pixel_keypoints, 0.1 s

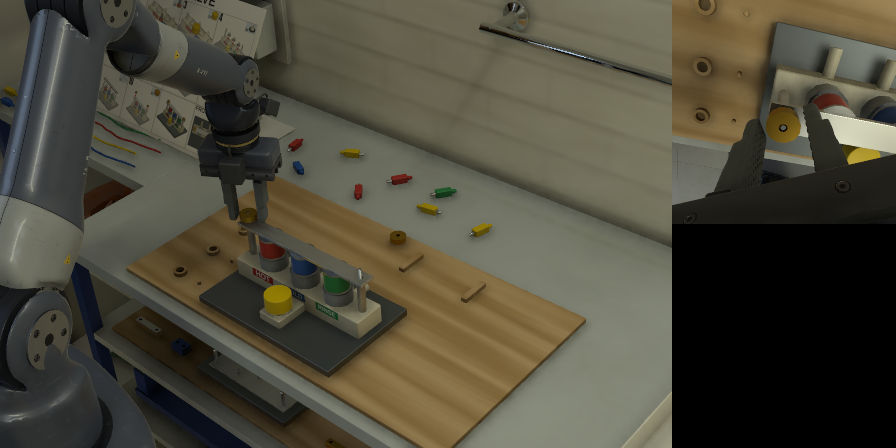R -132 -19 1569, 7 81 58, 97 8 -23, 34. Base. Camera 1768, -7 -82 -57

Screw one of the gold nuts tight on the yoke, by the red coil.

R402377501394481497430477504 B500500500
